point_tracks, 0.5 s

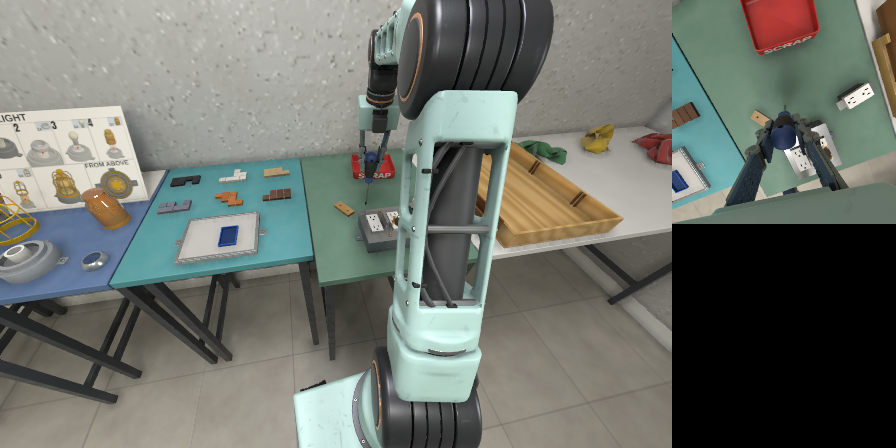R 101 -175 705, 0 62 78, 100 0 1, 31. Base. Camera 549, 0 -70 -71
0: (375.1, 124.2, 0.611)
1: (360.8, 163.0, 0.705)
2: (378.3, 163.0, 0.706)
base: (0.000, 0.000, 0.000)

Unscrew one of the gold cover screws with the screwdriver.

0: (377.0, 115.0, 0.592)
1: (363.9, 155.8, 0.687)
2: (378.9, 157.8, 0.681)
